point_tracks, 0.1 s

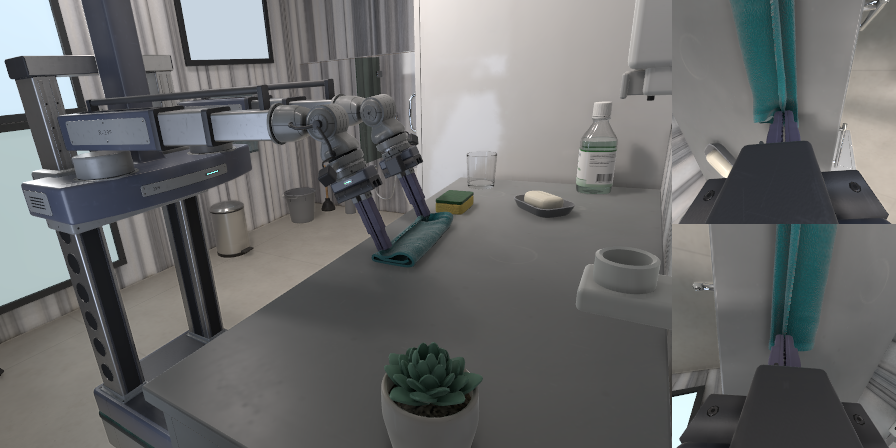R 85 35 776, 42 90 9, 74 -29 -60, 1. L 189 -27 930, 42 91 8, -75 29 60, 3. Camera 1183, -8 -94 -32
0: (354.4, 182.1, 0.765)
1: (377.2, 243.6, 0.783)
2: (386.6, 240.6, 0.770)
10: (399.3, 160.2, 0.920)
11: (417.0, 212.2, 0.937)
12: (426.0, 209.0, 0.923)

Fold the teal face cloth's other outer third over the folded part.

0: (354.4, 182.2, 0.765)
1: (377.4, 243.6, 0.782)
2: (386.3, 240.8, 0.770)
10: (398.6, 160.1, 0.922)
11: (416.1, 212.0, 0.939)
12: (425.2, 208.8, 0.926)
